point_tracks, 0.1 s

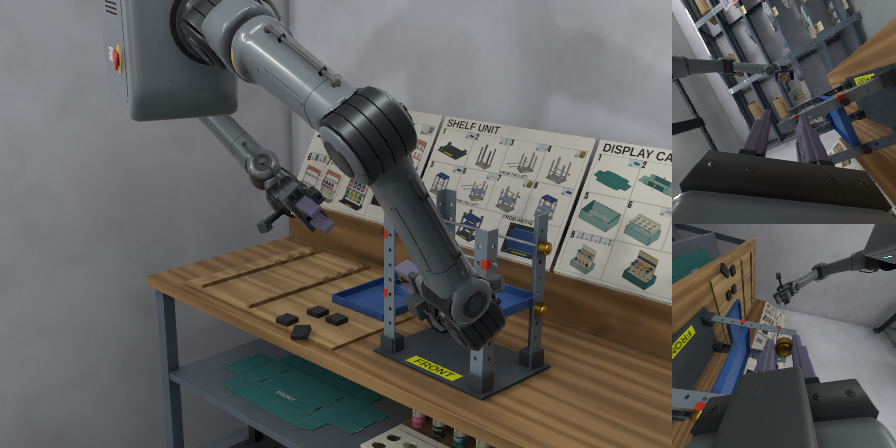R 119 87 1485, -40 -26 88, -37 -84 -41, 24. L -31 -11 1815, 40 25 -88, 59 67 46, 37. Base. Camera 754, -1 -96 -28
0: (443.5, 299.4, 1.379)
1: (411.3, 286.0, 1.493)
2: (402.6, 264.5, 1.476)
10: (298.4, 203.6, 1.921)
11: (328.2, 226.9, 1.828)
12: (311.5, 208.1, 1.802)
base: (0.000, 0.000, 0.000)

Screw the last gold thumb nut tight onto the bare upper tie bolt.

0: (443.5, 299.1, 1.379)
1: (409.1, 280.0, 1.489)
2: (405.1, 270.2, 1.481)
10: (298.5, 203.5, 1.921)
11: (328.3, 226.7, 1.828)
12: (311.7, 208.0, 1.802)
base: (0.027, -0.052, 0.090)
